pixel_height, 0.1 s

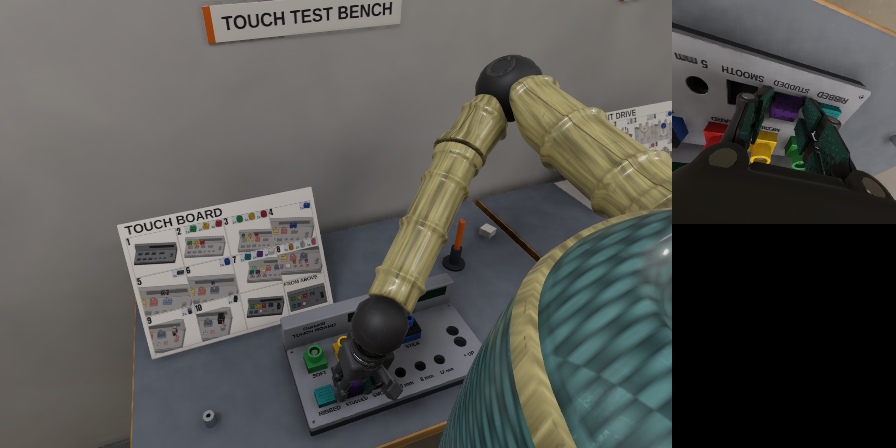R 23 742 467, -16 97 19, -94 -9 -33, 43. Base. Camera 799, -1 61 79, 100 1 0

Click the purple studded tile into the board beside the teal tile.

R352379064500500500499 B500500500
